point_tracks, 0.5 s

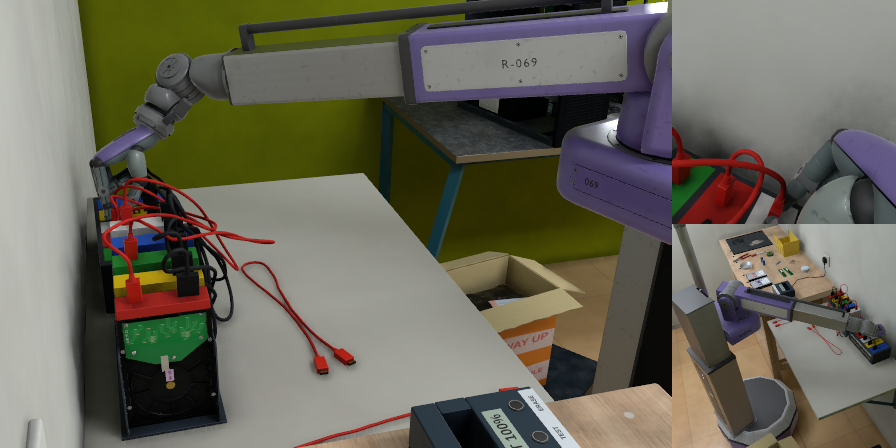R -332 -20 1194, 6 100 6, -94 8 -33, 0, tips 17 43 121, 16 66 123, 7 33 70, -8 29 64, -17 31 57. Base. Camera 604, 2 -90 -43
0: (113.5, 131.6, 1.186)
1: (126.4, 209.3, 1.197)
2: (113.0, 210.2, 1.191)
3: (0.017, 0.043, 0.121)
4: (0.016, 0.066, 0.123)
5: (0.007, 0.033, 0.070)
6: (-0.008, 0.029, 0.064)
7: (-0.017, 0.031, 0.057)
base: (0.000, 0.000, 0.000)

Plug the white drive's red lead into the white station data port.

0: (113.8, 137.8, 1.189)
1: (127.6, 215.1, 1.200)
2: (114.2, 216.2, 1.194)
3: (0.022, 0.079, 0.096)
4: (0.025, 0.020, 0.100)
5: (0.007, 0.032, 0.070)
6: (-0.009, 0.029, 0.063)
7: (-0.017, 0.031, 0.058)
